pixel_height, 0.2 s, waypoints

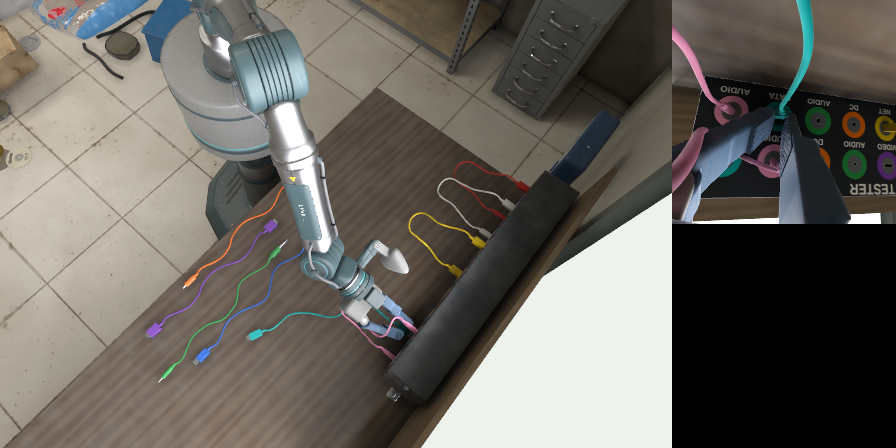R 165 1006 180, 73 50 -47, 61 -17 77, 13. Base. Camera 1067, 1 92 38, 100 -1 0

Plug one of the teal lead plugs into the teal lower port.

R407326061500500500487 B500501500
